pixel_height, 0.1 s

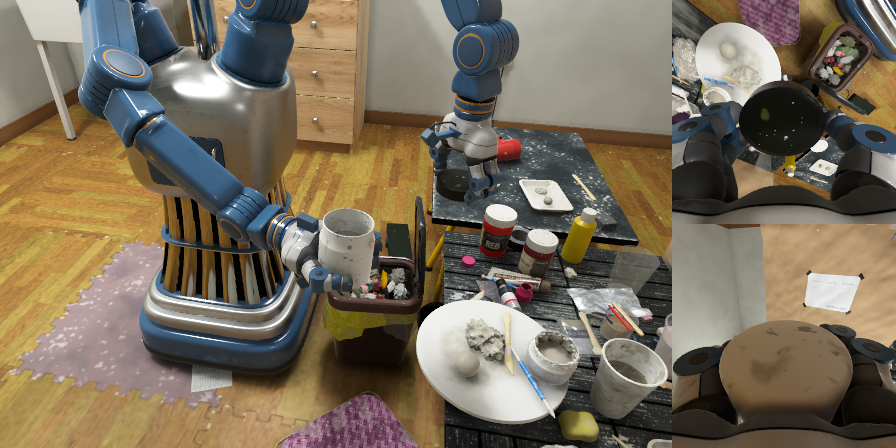R 33 438 499, 82 0 -57, 57 0 82, 54, tips 0 -39 115, 15 36 117, -15 40 117. L 218 397 682, 0 100 0, -49 0 87, 71, tips 0 47 116, 15 -47 117, -16 -46 117. Camera 777, 1 59 81, 100 -1 0

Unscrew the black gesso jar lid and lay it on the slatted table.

R354264340500500500485t500523491i499479493m500490498 L464184348500535500485t500476494i499521496m502521496
